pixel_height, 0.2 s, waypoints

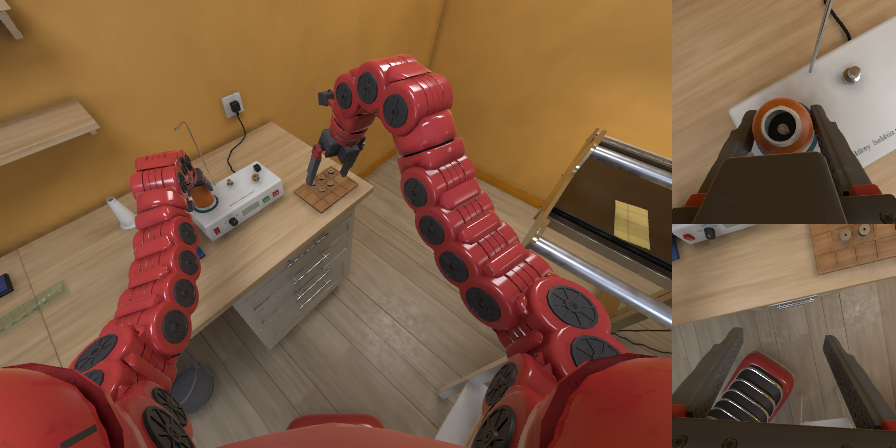R -20 442 490, -27 94 19, 86 15 48, 80. L -422 613 611, -19 84 51, 93 0 36, 52. Camera 750, 0 79 62, 100 0 0

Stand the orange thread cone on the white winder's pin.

R326175307500500500500 L198190136500500500520
